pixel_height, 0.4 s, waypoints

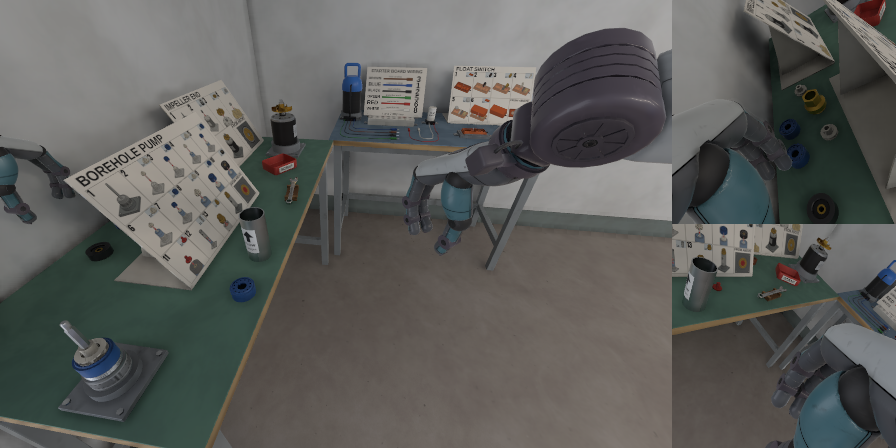R 153 283 352, 0 100 0, -35 0 94, 34, tips 21 31 153, 34 85 155, 9 85 154. L -592 306 484, 0 100 -2, 8 -2 -100, 71, tips 21 -12 153, 34 -104 155, 9 -104 154. Base. Camera 494, 0 60 80, 100 0 0

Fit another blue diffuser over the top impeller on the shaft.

R430232212500500500500t500500500i500500500 L093196117503486501501t500501500i500499500m500500500 B500500500
